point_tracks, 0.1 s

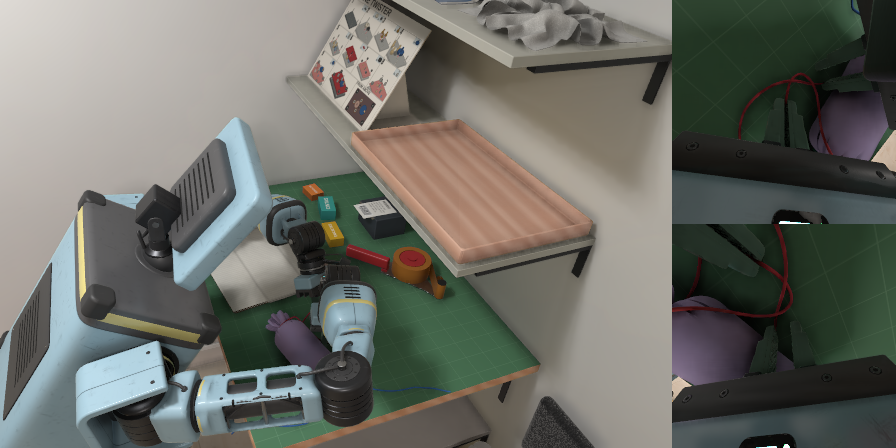R -15 292 1341, -13 81 57, 99 5 16, 18. L -34 235 1400, 18 97 15, -49 22 -84, 2. Base. Camera 1861, 7 -81 -58
0: (335.6, 309.2, 1.272)
1: (320.9, 345.3, 1.338)
2: (336.6, 345.6, 1.344)
10: (312.2, 271.1, 1.382)
11: (319.0, 319.0, 1.390)
12: (323.6, 315.8, 1.409)
base: (0.000, 0.000, 0.000)

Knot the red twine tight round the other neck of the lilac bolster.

0: (334.9, 309.1, 1.272)
1: (320.3, 344.9, 1.339)
2: (336.0, 345.7, 1.344)
10: (312.3, 271.1, 1.383)
11: (318.9, 319.2, 1.390)
12: (323.8, 315.7, 1.410)
